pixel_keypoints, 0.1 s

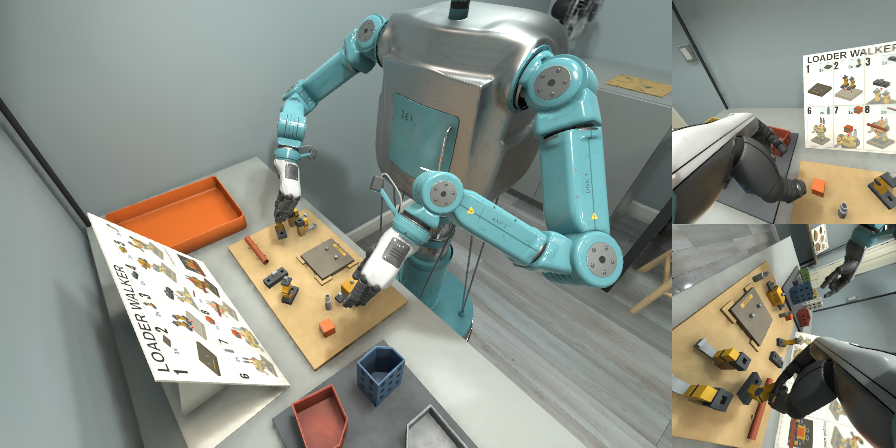R -147 -25 869, -43 77 47, 34 62 -70, 7, tips 15 31 124, 15 63 125, 6 44 64. L 31 115 603, -44 55 71, 31 -65 69, 30, tips 15 -16 124, 15 -78 125, 6 -44 74. Base. Camera 1465, -4 -74 -67

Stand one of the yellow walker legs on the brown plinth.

R463422500446482483450487492t501513496i502486495m500501499 L552546500520576503512612497t500500500i500500500m500500500 B500500500
